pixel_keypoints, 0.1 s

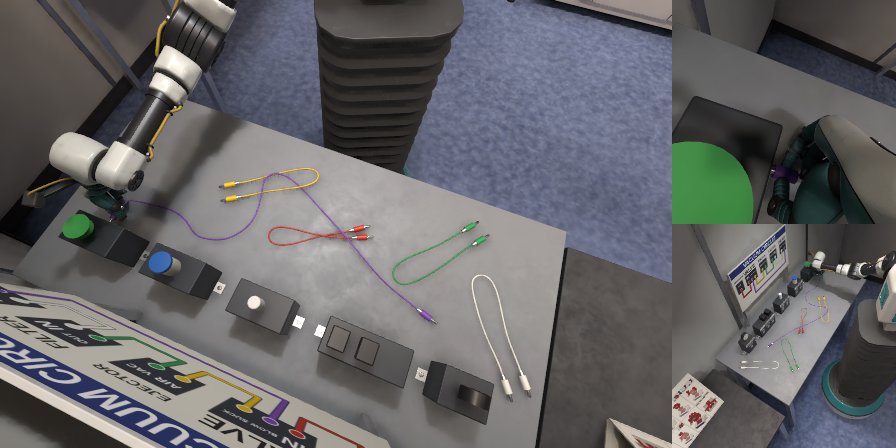R -522 -18 743, 16 66 73, -81 -34 48, 2, tips 19 34 106, 19 58 108, 7 45 63, -10 43 56, -22 42 51. Base. Camera 718, 0 -35 -94

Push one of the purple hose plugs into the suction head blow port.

R245434496285492499282488494t500503498i501494497m500500501r500500500l500500500
